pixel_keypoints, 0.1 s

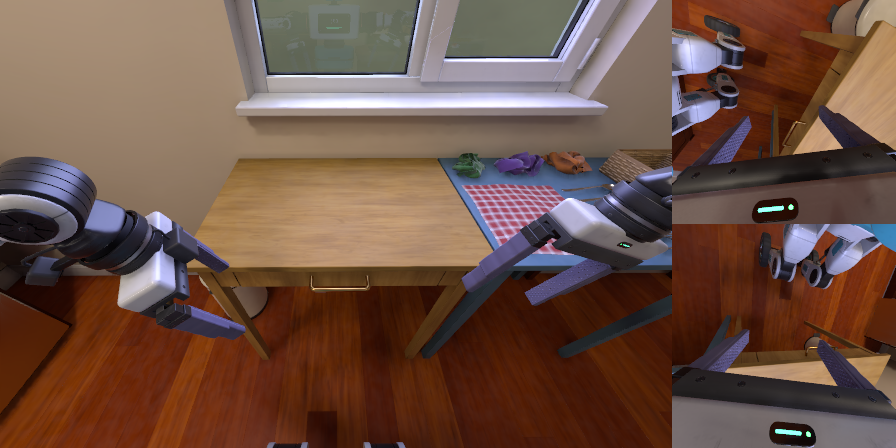R 280 108 385, -34 67 67, -94 -24 -24, 128. L -192 125 408, 26 56 78, -47 -64 61, 128. Base. Head 0 45. Camera 1290, 0 -71 -71

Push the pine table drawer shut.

R742530500700606500631584501 L336561505384558503399661503 B500500500
